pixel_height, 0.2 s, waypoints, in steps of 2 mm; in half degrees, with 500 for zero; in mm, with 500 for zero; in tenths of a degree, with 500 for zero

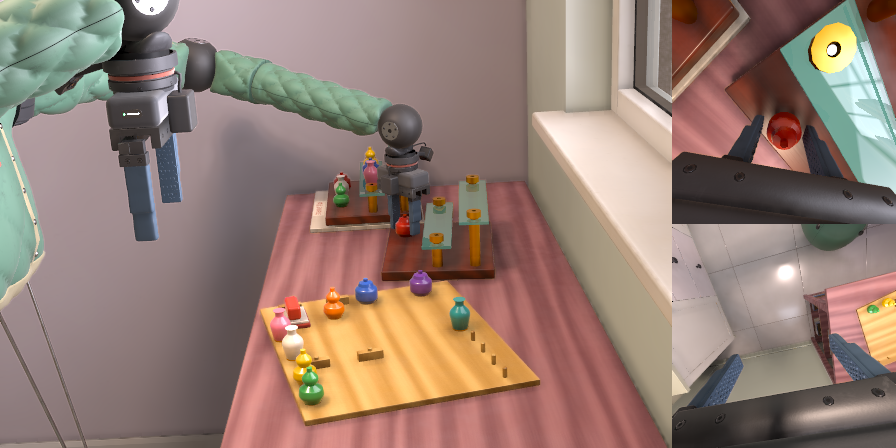R -194 283 945, 0 100 0, 4 0 100, 110. L 95 659 1959, 0 100 0, 60 0 -80, 50. Base. Camera 1463, -2 31 95, 100 7 0

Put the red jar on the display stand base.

R158207590500500500500 L404223404500500500500 B500500500
